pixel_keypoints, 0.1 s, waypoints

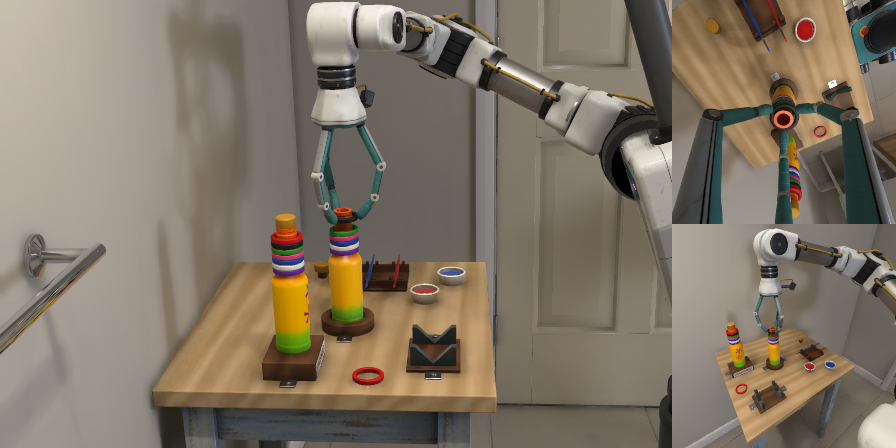R 12 -19 1510, 5 95 30, 42 26 -87, 41, tips 0 -26 199, 23 13 199, -25 14 199. Camera 636, -5 -95 -30

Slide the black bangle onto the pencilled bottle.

R503383503501486499513497507t500511498i485491496m515491495
